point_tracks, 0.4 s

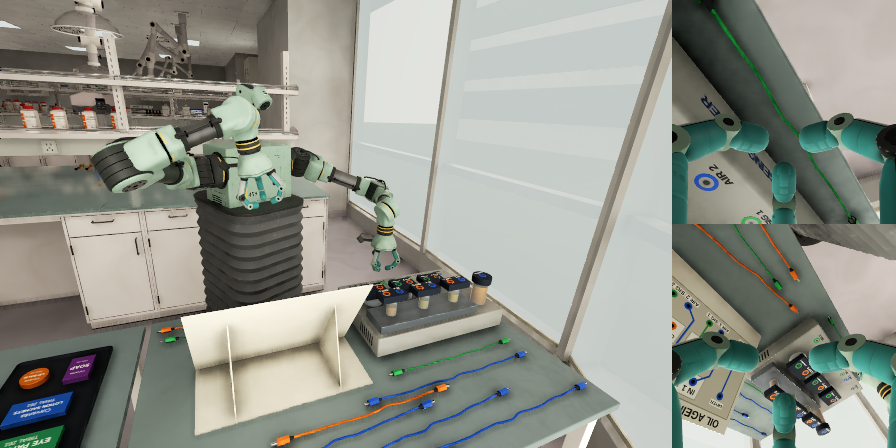R -197 -57 908, 14 86 50, 68 -45 58, 39, tips 0 -28 133, 24 14 132, -24 14 132. L 175 175 1269, -4 94 33, -36 -32 88, 26, tips 0 21 133, 18 -10 132, -18 -10 132. Base. Camera 658, 4 -94 -33
0: (252.3, 161.2, 0.848)
1: (255.1, 206.8, 0.891)
2: (272.4, 198.0, 0.925)
3: (0.000, -0.028, 0.133)
4: (0.024, 0.014, 0.132)
5: (-0.024, 0.014, 0.132)
10: (383.0, 239.4, 1.230)
11: (377.4, 265.5, 1.289)
12: (383.0, 270.7, 1.249)
13: (0.000, 0.021, 0.133)
14: (0.018, -0.010, 0.132)
15: (-0.018, -0.010, 0.132)
base: (0.000, 0.000, 0.000)

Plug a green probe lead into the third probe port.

0: (252.3, 161.1, 0.848)
1: (255.1, 206.8, 0.891)
2: (272.4, 197.9, 0.925)
4: (0.024, 0.014, 0.133)
10: (382.8, 246.0, 1.236)
11: (377.4, 271.7, 1.296)
12: (383.0, 277.1, 1.256)
14: (0.018, -0.011, 0.132)
15: (-0.018, -0.011, 0.132)
